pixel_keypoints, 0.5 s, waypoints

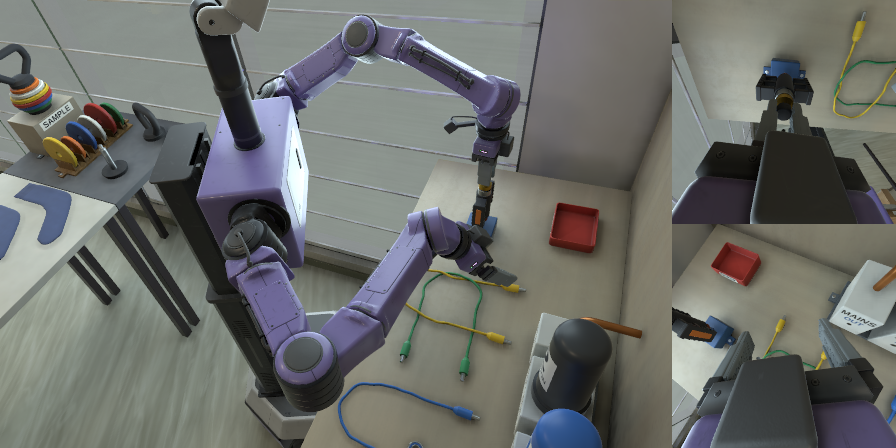R 330 75 994, 78 30 55, 23 69 -69, 94. L 348 -112 1120, 14 68 72, -50 68 -55, 21. Base. Camera 1838, -14 -68 -72

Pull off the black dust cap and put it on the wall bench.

R620528500645522500670583500 L619355495613424500622414491 B501500500
